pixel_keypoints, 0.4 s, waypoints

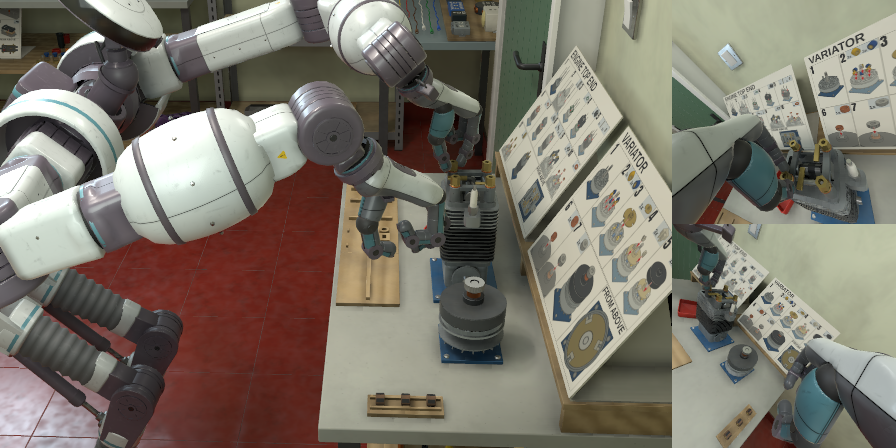R 94 43 1156, 1 87 49, 96 -15 24, 9, tips 24 37 133, 26 79 135, 9 54 93. L 217 -120 1532, 5 86 51, -85 31 -43, 4, tips 22 -39 152, 25 -72 154, 9 -55 87. Base. Camera 896, -1 -87 -49

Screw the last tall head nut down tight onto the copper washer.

R568430500555548500578542501t500500500i500500500m500500500 L617311500610405499622398501t499502500i500496500m500500501
